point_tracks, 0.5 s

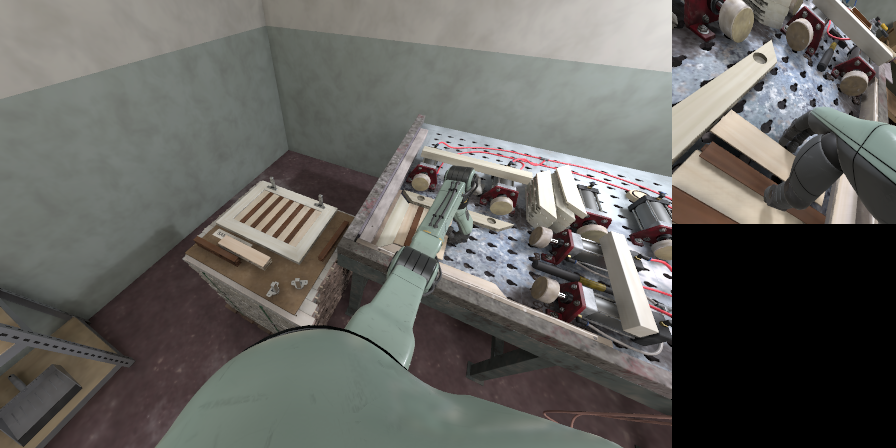R 412 29 868, -30 48 82, 83 55 -2, 70, tips 19 12 149, 31 101 150, 8 101 150, -14 49 78. Base. Head -15 50. Camera 1520, 0 -64 -77
0: (465.5, 214.6, 0.770)
1: (431.5, 224.2, 0.869)
2: (451.0, 237.0, 0.867)
3: (0.019, 0.012, 0.149)
4: (0.031, 0.101, 0.150)
5: (0.008, 0.101, 0.150)
6: (-0.014, 0.049, 0.078)
base: (0.000, 0.000, 0.000)
head: (-0.262, 0.874)

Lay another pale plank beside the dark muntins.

0: (459.5, 212.7, 0.775)
1: (426.4, 222.4, 0.874)
2: (445.8, 235.1, 0.873)
4: (0.031, 0.100, 0.150)
5: (0.008, 0.100, 0.150)
6: (-0.014, 0.049, 0.079)
